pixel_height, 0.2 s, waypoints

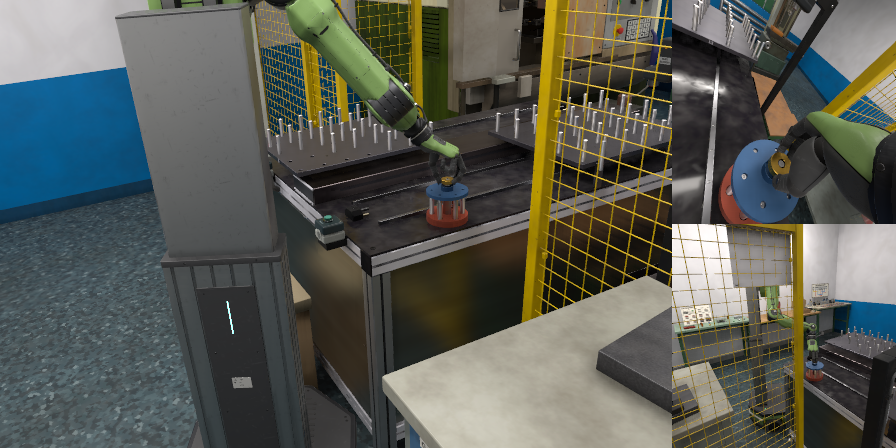R 272 619 1556, 6 100 -1, 97 -6 -23, 27, tips 13 26 124, 24 68 125, 5 67 124, -10 42 56. Base. Camera 747, -3 43 90, 100 7 0

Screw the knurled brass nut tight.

R446178127498558498486t505520494i498490497m501494498r500500500 B500500500
